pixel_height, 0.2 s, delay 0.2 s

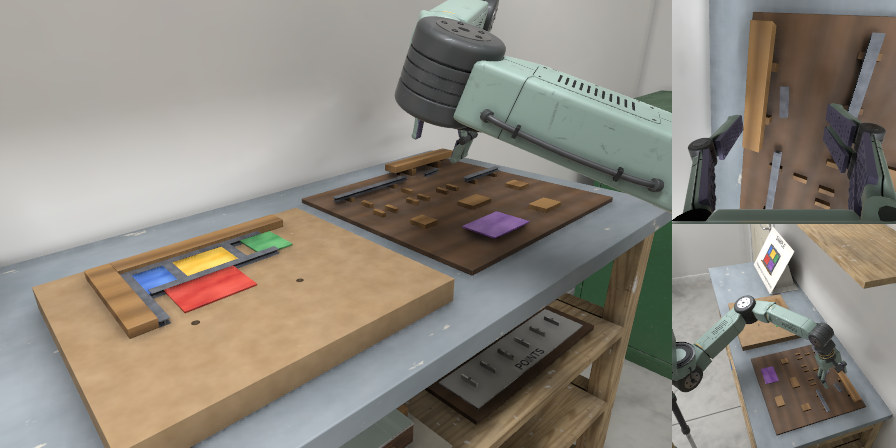R 194 234 956, -13 95 30, 71 30 -64, 89. Base. Camera 313, -1 39 92, 100 3 0

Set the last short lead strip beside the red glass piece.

R432145072483500493444 B500500500
